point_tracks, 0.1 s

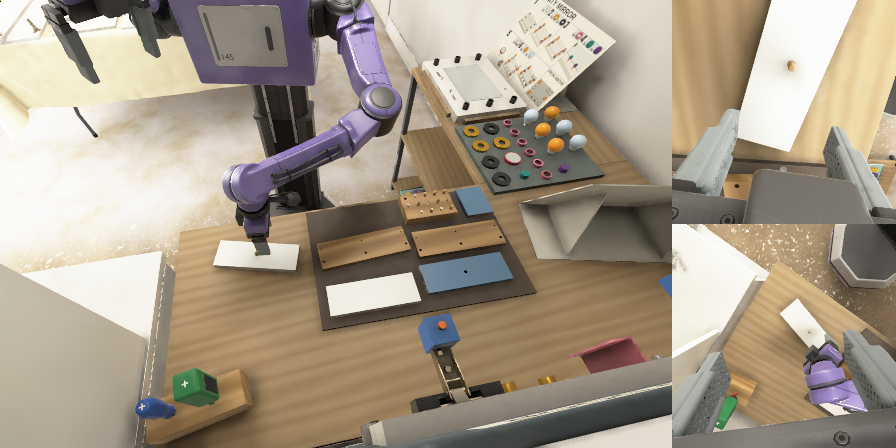R -329 -253 489, -16 53 83, 57 -64 52, 94. L -181 33 815, -2 54 84, -8 -84 54, 73. Base. Camera 799, -2 -56 -83
0: (81.1, -37.5, 0.389)
1: (83.7, 72.0, 0.459)
2: (152.4, 44.4, 0.519)
10: (254.6, 208.5, 0.714)
11: (264.5, 220.7, 0.840)
12: (263.0, 252.1, 0.790)
base: (0.000, 0.000, 0.000)

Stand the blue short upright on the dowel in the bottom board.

0: (82.0, -36.6, 0.389)
1: (84.4, 72.7, 0.459)
2: (153.0, 45.1, 0.518)
10: (289.6, 196.2, 0.704)
11: (295.5, 203.9, 0.836)
12: (288.3, 243.0, 0.780)
